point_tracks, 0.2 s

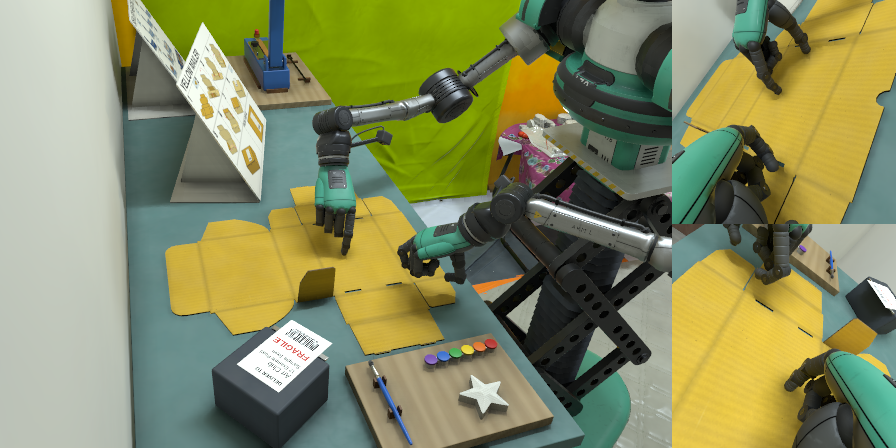R 11 22 1167, -5 82 57, 13 57 -81, 50, tips 15 3 124, 15 92 125, 6 44 74, -10 41 66, -21 39 60. L 167 96 1051, -5 82 57, 94 23 -26, 30, tips 16 -16 107, 16 -79 107, 6 -43 74, -10 -40 66, -22 -39 60. Base. Camera 689, 4 -83 -56
0: (344.2, 181.5, 1.099)
1: (338.2, 223.8, 1.196)
2: (342.9, 244.6, 1.139)
3: (0.015, 0.003, 0.124)
4: (0.015, 0.092, 0.125)
5: (0.006, 0.044, 0.074)
6: (-0.010, 0.041, 0.066)
7: (-0.021, 0.039, 0.060)
10: (438.7, 221.3, 0.983)
11: (442.9, 280.7, 1.045)
12: (415.1, 273.5, 1.058)
13: (0.016, -0.016, 0.107)
14: (0.016, -0.079, 0.107)
15: (0.006, -0.043, 0.074)
16: (-0.010, -0.040, 0.066)
17: (-0.022, -0.039, 0.060)
base: (0.000, 0.000, 0.000)

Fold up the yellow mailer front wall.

0: (344.2, 186.8, 1.105)
1: (338.9, 228.8, 1.199)
2: (342.6, 246.0, 1.156)
3: (0.016, 0.002, 0.125)
4: (0.017, 0.081, 0.126)
7: (-0.021, 0.039, 0.059)
10: (440.2, 212.4, 0.995)
11: (443.0, 270.7, 1.059)
12: (415.1, 265.4, 1.066)
17: (-0.021, -0.039, 0.060)
